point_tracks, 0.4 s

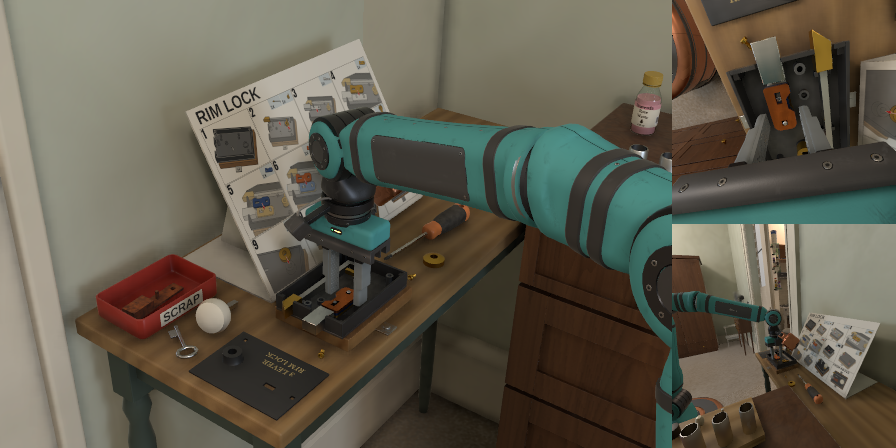R 14 92 1193, -1 87 50, -80 -30 52, 38. Base. Camera 725, 1 -87 -50
0: (346.3, 213.9, 1.133)
1: (362.0, 295.8, 1.178)
2: (328.7, 281.6, 1.208)
base: (0.000, 0.000, 0.000)

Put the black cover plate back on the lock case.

0: (344.0, 195.5, 1.117)
1: (360.7, 278.8, 1.162)
2: (325.7, 265.8, 1.190)
